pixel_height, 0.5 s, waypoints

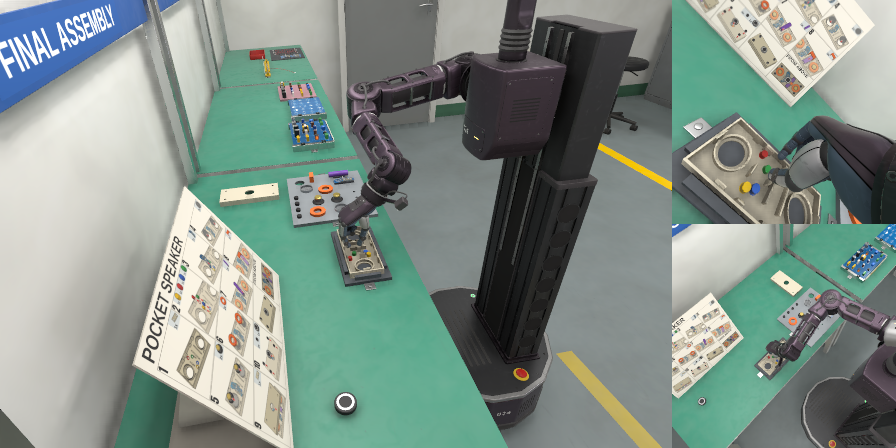R 14 584 781, -1 100 0, -97 -1 -23, 6, tips 13 26 105, 13 53 105, 5 37 62, -9 34 55, -18 33 50. Base. Camera 624, -3 56 83, 100 5 0

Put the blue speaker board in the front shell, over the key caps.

R353242040500500500552t500464499i500536499m500500500r500500500l500500500
